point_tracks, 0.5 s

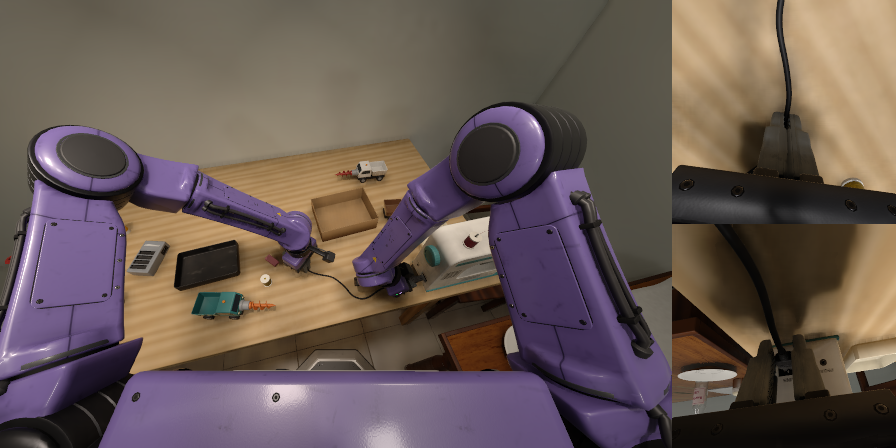R 211 166 652, 63 32 71, -23 -80 56, 20. L -98 135 701, 0 58 82, -53 70 -49, 4. Base. Head 0 55. Camera 1463, 0 -57 -82
0: (388.9, 273.4, 0.567)
1: (410.4, 286.5, 0.641)
2: (404.9, 273.7, 0.663)
10: (298.5, 247.4, 0.603)
11: (301.3, 269.1, 0.695)
12: (305.8, 263.0, 0.707)
base: (0.000, 0.000, 0.000)
head: (0.002, 0.959)

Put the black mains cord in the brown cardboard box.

0: (386.6, 268.9, 0.528)
1: (406.4, 279.8, 0.612)
2: (403.1, 273.2, 0.623)
10: (304.9, 230.2, 0.571)
11: (308.7, 255.1, 0.664)
12: (312.7, 250.1, 0.673)
